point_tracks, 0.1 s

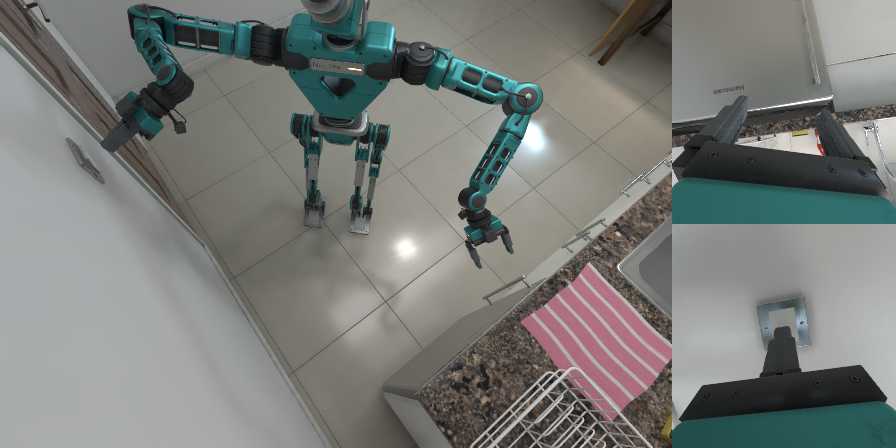R -517 -181 801, -76 65 9, 59 74 -32, 0. L 487 100 1082, 45 82 34, 89 -45 -9, 94. Camera 1919, 1 -40 -92
0: (146.4, 108.4, 0.790)
1: (107.5, 140.8, 0.804)
2: (110.9, 146.7, 0.798)
10: (480.6, 223.3, 1.041)
11: (509.8, 247.1, 1.076)
12: (475.6, 263.3, 1.087)

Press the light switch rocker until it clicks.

0: (140.2, 111.2, 0.788)
1: (101.2, 143.6, 0.801)
2: (104.5, 149.6, 0.795)
10: (480.6, 223.3, 1.041)
11: (509.8, 247.1, 1.077)
12: (475.6, 263.3, 1.087)
